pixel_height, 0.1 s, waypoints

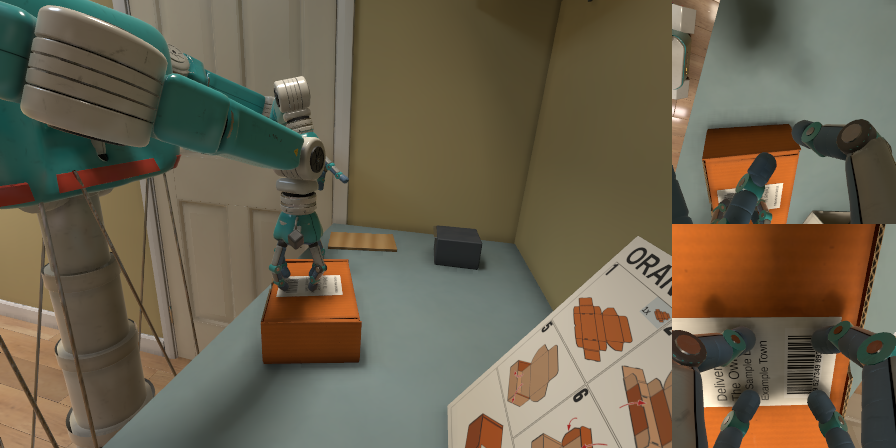R -60 281 557, -1 100 0, -75 -1 67, 53, tips 0 -33 123, 32 0 123, 0 33 123, -33 0 124. L -45 167 802, 25 97 -7, 59 -9 80, 20, tips 0 17 123, 96 0 108, 0 -17 123, -92 0 112. Base. Camera 373, 1 30 95, 100 -2 0

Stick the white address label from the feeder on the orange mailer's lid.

R297280086501500500501t500501500i500500500m500500500r500500499 L314187205500501500500t500499500i500500500m500500500r496500497 B500500500
